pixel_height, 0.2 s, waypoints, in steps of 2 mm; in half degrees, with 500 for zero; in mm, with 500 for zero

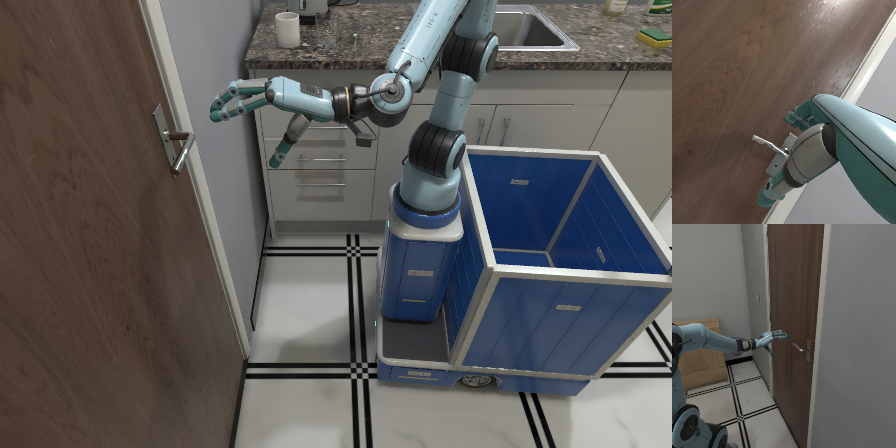R -155 407 650, -77 64 -7, -64 -77 -6, 114, tips 18 -13 147, 25 123 149, 5 125 149, -15 125 145, -33 123 122. Camera 1464, 0 69 72, 100 -1 0

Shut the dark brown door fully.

done
